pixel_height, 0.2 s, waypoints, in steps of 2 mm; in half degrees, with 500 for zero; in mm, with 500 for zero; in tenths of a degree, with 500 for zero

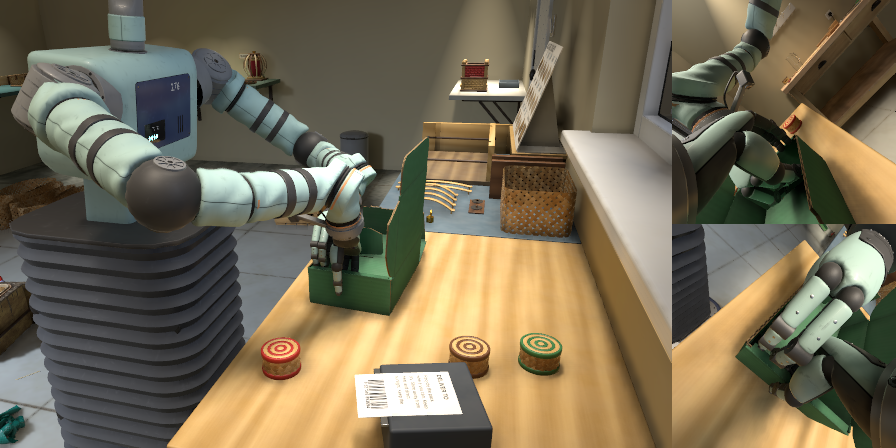R -1 445 857, -14 94 -31, 39 34 86, 6, tips 11 27 103, 17 44 104, 3 47 105. L -33 408 896, -13 90 -41, 28 43 86, 30, tips 13 -18 105, 18 -61 105, 3 -61 105. Base. Camera 1279, -1 35 94, 100 2 0

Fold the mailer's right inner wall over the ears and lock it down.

R341288417499500500494t500499500i499501500m500501500 L322266430503500499485t500500500i500507499m500499500 B500500500
